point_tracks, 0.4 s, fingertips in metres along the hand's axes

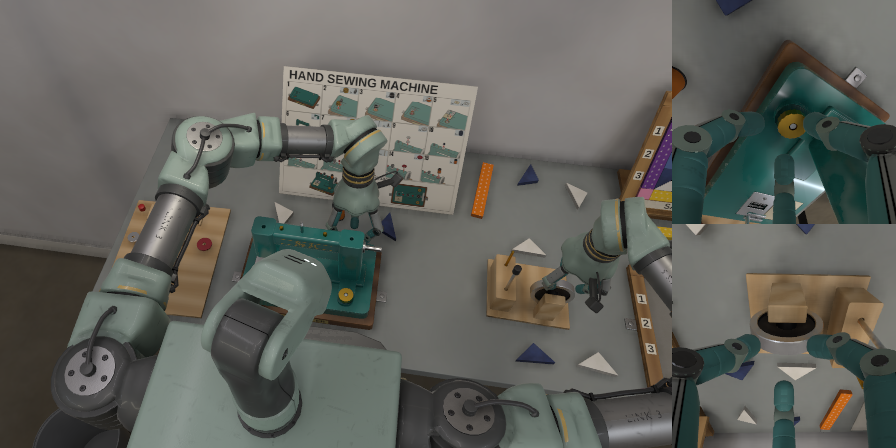R 440 104 1031, 1 44 90, -78 -56 28, 43, tips 0 -30 147, 25 15 147, -26 15 147. L 38 18 1131, -3 70 72, 83 42 -38, 37, tips 0 27 146, 23 -13 147, -23 -13 147. Base. Camera 1047, 1 -56 -83
0: (591.9, 253.2, 0.923)
1: (580.7, 287.3, 1.023)
2: (550.8, 267.7, 1.040)
3 thumb: (0.000, -0.030, 0.147)
4 index: (0.025, 0.015, 0.147)
5 middle: (-0.026, 0.015, 0.147)
10: (356.0, 189.1, 1.046)
11: (364.6, 237.6, 1.121)
12: (341.5, 226.0, 1.142)
13 thumb: (0.000, 0.027, 0.146)
14 index: (0.023, -0.013, 0.147)
15 middle: (-0.023, -0.013, 0.147)
base: (0.000, 0.000, 0.000)

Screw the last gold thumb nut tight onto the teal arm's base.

0: (591.8, 253.1, 0.924)
1: (580.6, 287.2, 1.023)
2: (550.8, 267.6, 1.040)
4 index: (0.026, 0.015, 0.147)
5 middle: (-0.026, 0.014, 0.147)
10: (354.2, 169.7, 1.027)
11: (368.3, 216.5, 1.107)
12: (341.3, 212.0, 1.119)
13 thumb: (0.000, 0.026, 0.146)
15 middle: (-0.023, -0.012, 0.146)
